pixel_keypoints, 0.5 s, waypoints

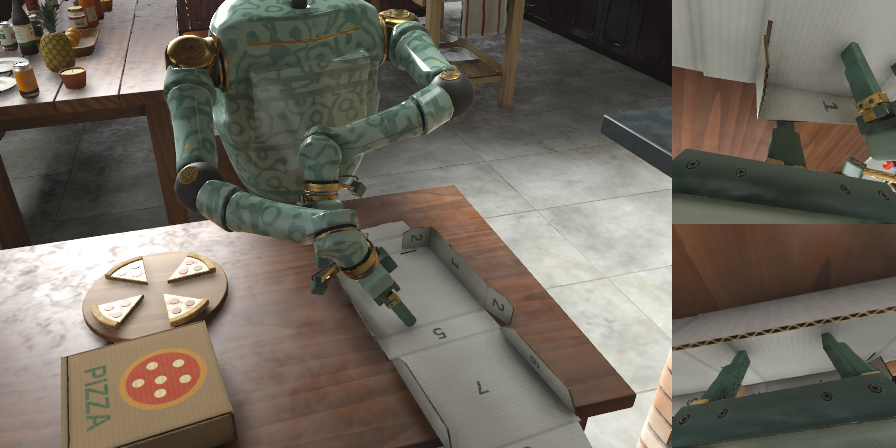R 106 141 1097, 51 60 61, -39 -47 79, 94. L -27 70 1154, 0 98 20, 36 18 -92, 0. Base. Camera 718, -3 -85 -53

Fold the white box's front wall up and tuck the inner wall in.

R526565504572651503541594506 L491432499492526502489522502
